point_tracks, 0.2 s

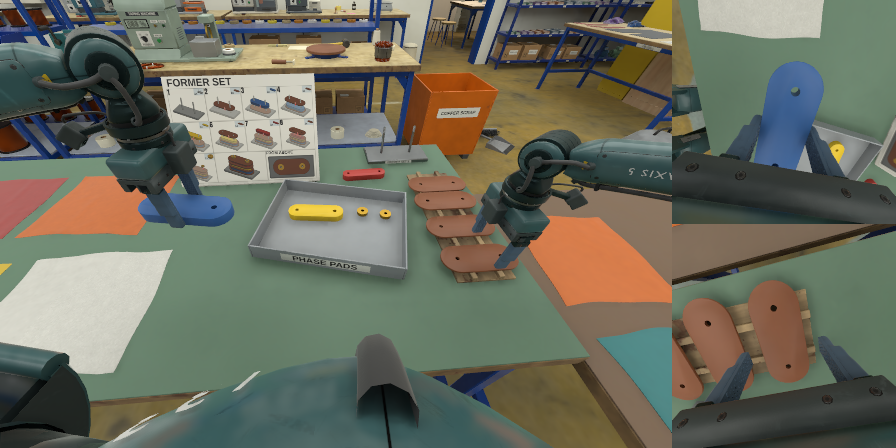R 320 42 532, 0 70 71, 8 71 -70, 86. L -251 -29 427, 0 70 71, 10 -71 70, 55. Base. Head 8 45. Camera 1316, 0 -71 -71
0: (517.8, 198.8, 0.447)
1: (476.5, 225.0, 0.569)
2: (502.4, 264.1, 0.495)
10: (147.3, 138.9, 0.342)
11: (195.7, 191.9, 0.454)
12: (172.9, 221.8, 0.401)
base: (0.000, 0.000, 0.000)
head: (0.139, 0.787)

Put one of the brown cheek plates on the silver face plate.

0: (513.4, 203.7, 0.456)
1: (473.6, 228.4, 0.579)
2: (498.7, 267.3, 0.504)
10: (147.1, 138.5, 0.341)
11: (194.3, 193.4, 0.450)
12: (174.5, 219.4, 0.404)
